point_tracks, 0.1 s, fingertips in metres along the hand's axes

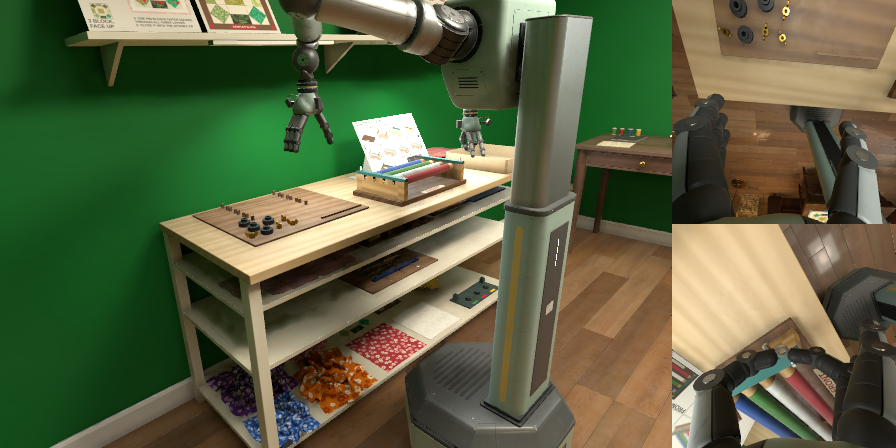R 565 -313 1852, 4 94 34, 20 33 -92, 10, tips 0 -16 129, 23 88 141, 0 11 131, -23 87 141. L -75 -244 1301, 5 94 34, 74 -26 62, 126, tips 0 76 145, 23 -74 147, 0 -74 147, -23 -74 147. Base. Camera 503, -5 -94 -34
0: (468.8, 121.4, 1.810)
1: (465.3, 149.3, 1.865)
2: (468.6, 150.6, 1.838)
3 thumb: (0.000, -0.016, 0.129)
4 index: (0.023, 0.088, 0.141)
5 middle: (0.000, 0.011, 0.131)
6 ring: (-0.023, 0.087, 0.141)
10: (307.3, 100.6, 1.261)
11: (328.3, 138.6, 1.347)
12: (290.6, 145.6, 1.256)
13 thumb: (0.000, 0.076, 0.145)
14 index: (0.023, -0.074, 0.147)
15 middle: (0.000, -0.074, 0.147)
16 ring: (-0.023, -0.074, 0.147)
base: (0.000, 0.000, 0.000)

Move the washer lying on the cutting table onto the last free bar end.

0: (463.9, 118.4, 1.795)
1: (461.2, 146.9, 1.845)
2: (463.2, 147.7, 1.826)
3 thumb: (0.000, -0.013, 0.127)
5 middle: (0.000, 0.005, 0.128)
10: (307.2, 100.7, 1.261)
11: (328.2, 138.6, 1.347)
12: (290.6, 145.6, 1.256)
